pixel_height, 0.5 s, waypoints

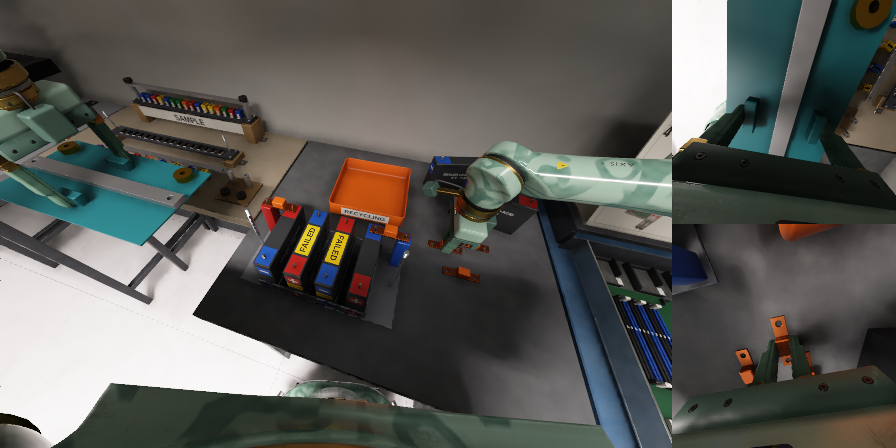R 255 437 272, 0 100 0, 31 0 95, 17. L -395 246 283, 0 100 0, 31 0 95, 99. Base. Head 4 53. Camera 453, 0 80 60, 100 0 0

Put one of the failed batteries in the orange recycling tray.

R447242019500500500515 L093174209500500500490 B500500500
